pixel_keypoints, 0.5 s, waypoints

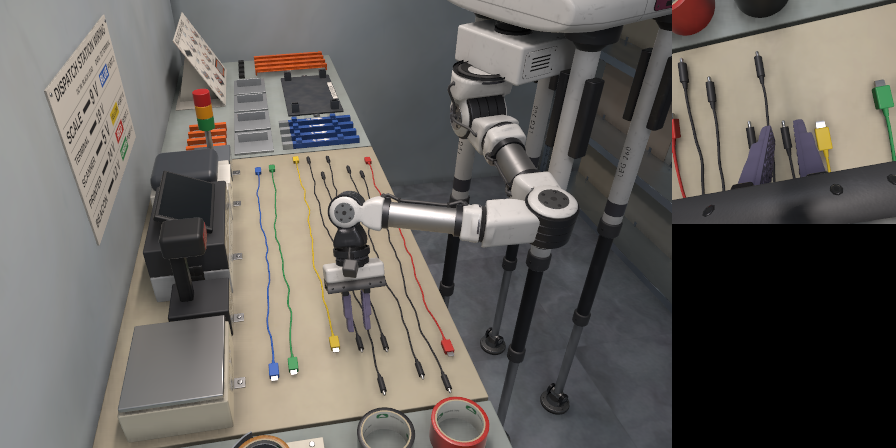R 43 193 1049, 10 98 16, -98 12 -15, 22. Base. Camera 1649, -2 -82 -57

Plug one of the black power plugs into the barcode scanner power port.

R517584541532667540512671540
